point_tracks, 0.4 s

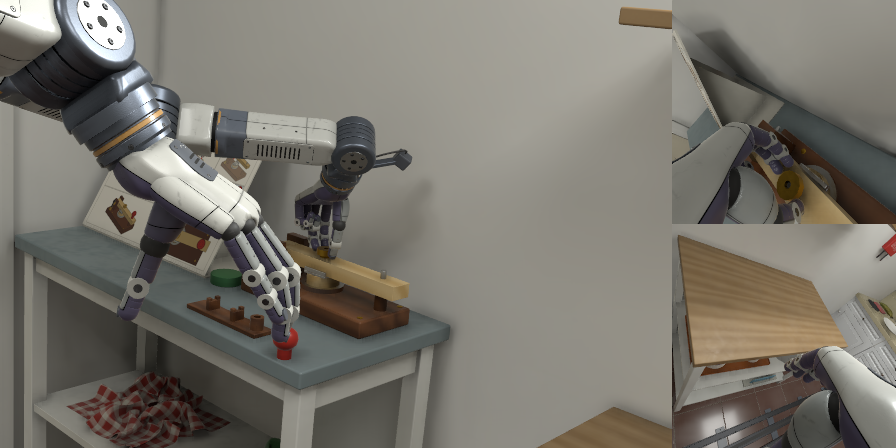R -101 68 718, -8 97 24, 100 8 3, 96, tips 15 -12 123, 21 106 124, 4 106 125, -13 107 122, -28 104 102. L -17 39 1595, -7 97 24, 42 25 -87, 35, tips 15 -22 124, 24 -72 125, 6 -72 125, -10 -40 66, -21 -39 60. Base. Camera 1409, 8 -97 -24
0: (212.6, 158.2, 0.689)
1: (129.3, 304.8, 0.716)
2: (279.1, 316.3, 0.720)
3: (0.015, -0.012, 0.123)
4: (0.021, 0.106, 0.124)
5: (0.004, 0.106, 0.125)
6: (-0.013, 0.107, 0.122)
7: (-0.028, 0.104, 0.102)
10: (330.4, 177.6, 1.566)
11: (332.0, 250.2, 1.571)
12: (318.9, 241.5, 1.619)
13: (0.015, -0.022, 0.124)
14: (0.024, -0.072, 0.125)
15: (0.006, -0.072, 0.125)
16: (-0.010, -0.040, 0.066)
17: (-0.021, -0.039, 0.060)
base: (0.000, 0.000, 0.000)

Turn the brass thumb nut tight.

0: (211.6, 157.8, 0.689)
1: (128.5, 304.3, 0.716)
2: (278.3, 315.7, 0.720)
10: (329.9, 178.2, 1.565)
11: (331.5, 250.8, 1.571)
12: (316.7, 242.1, 1.617)
14: (0.024, -0.071, 0.125)
16: (-0.010, -0.040, 0.065)
base: (0.000, 0.000, 0.001)
